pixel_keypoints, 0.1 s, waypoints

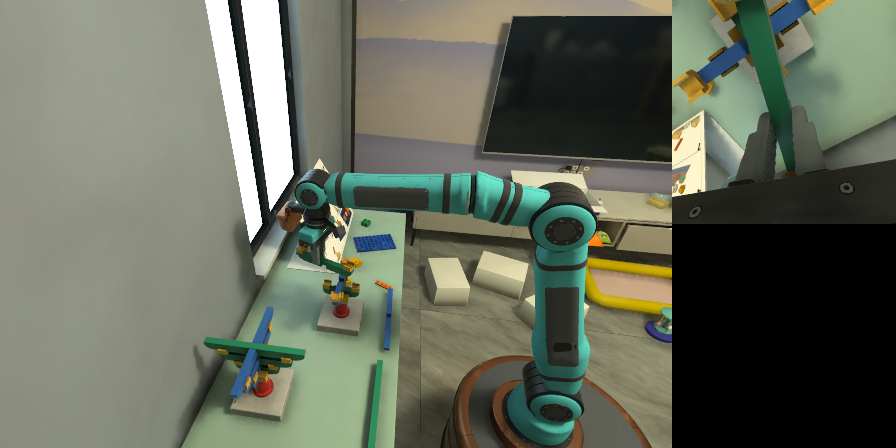R -50 97 1037, 1 83 56, -51 49 -71, 15. Camera 1639, -2 -83 -56

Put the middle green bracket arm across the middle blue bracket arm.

R488502506490549503487557507
